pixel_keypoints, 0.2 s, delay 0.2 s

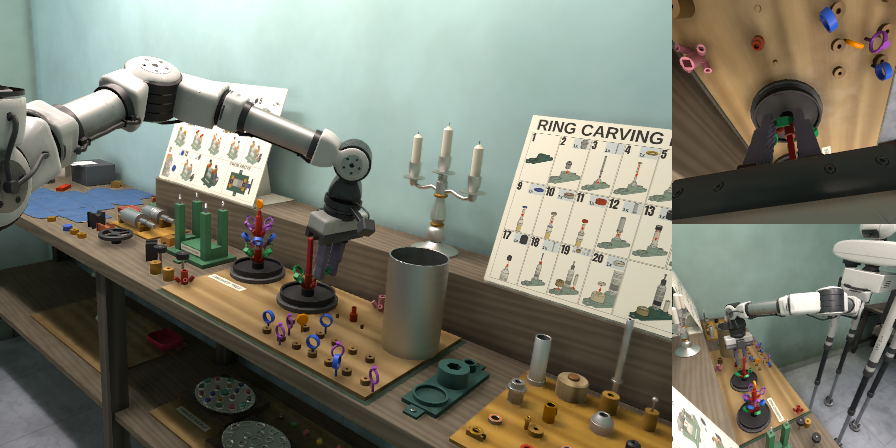R -19 89 1066, -22 90 37, -70 12 -71, 23. Camera 461, 7 -96 -27

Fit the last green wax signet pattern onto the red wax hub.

R501487506494567506481574509
